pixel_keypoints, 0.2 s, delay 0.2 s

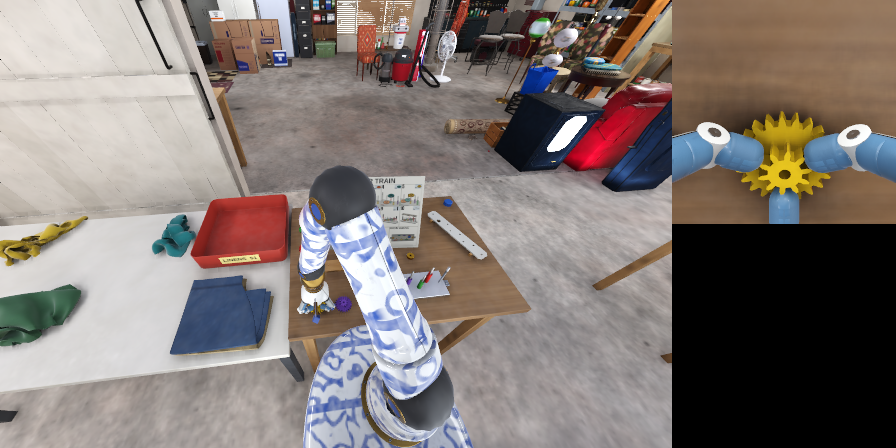R -67 285 788, 0 68 74, -92 -29 27, 27, tips 0 -22 133, 19 11 133, -19 11 133. Base. Camera 780, 0 -68 -73

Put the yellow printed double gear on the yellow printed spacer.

R478595500484621503476616497t500505496i492495495m509495494 B500500500
